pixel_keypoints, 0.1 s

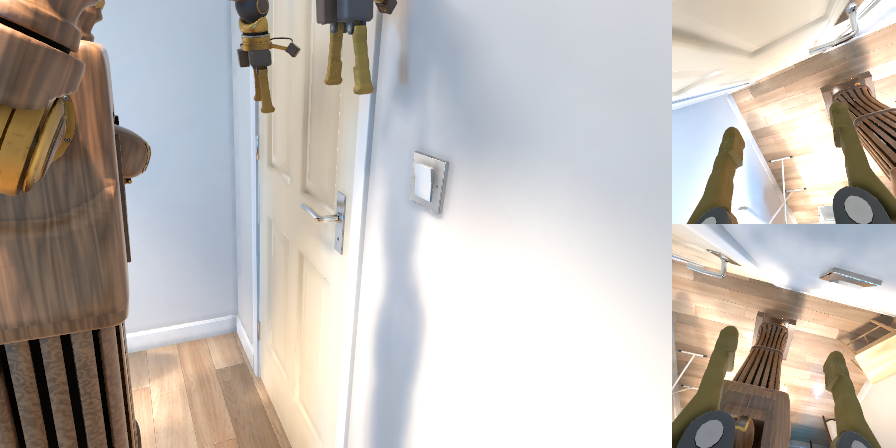R 18 -228 716, 1 91 42, 39 38 -84, 100. L -174 -294 1076, 4 86 50, 30 47 -83, 100. Camera 1373, 5 -94 -35

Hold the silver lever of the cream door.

R510179482501293493531314494 L412265482426354500423324494
